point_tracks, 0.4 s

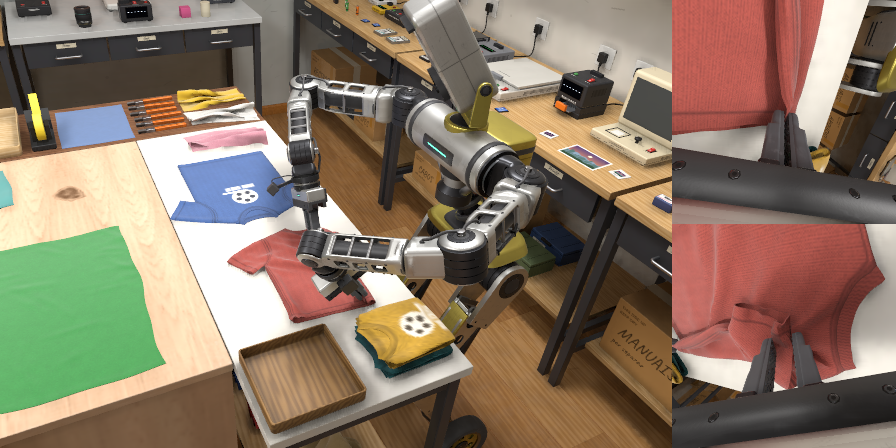R -55 27 1465, 15 97 21, -41 -13 90, 20. L 53 153 1293, 46 50 73, 78 -63 -6, 3. Base. Camera 1767, 5 -81 -58
0: (305.8, 187.1, 1.440)
1: (316.2, 234.9, 1.447)
2: (310.3, 232.6, 1.483)
10: (334.2, 267.6, 1.205)
11: (363.0, 288.5, 1.292)
12: (355.0, 294.9, 1.293)
base: (0.000, 0.000, 0.000)

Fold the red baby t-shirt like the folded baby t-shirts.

0: (305.1, 186.8, 1.445)
1: (315.0, 234.3, 1.455)
2: (310.1, 232.4, 1.485)
10: (334.2, 267.6, 1.205)
11: (363.6, 288.0, 1.292)
12: (354.5, 295.2, 1.293)
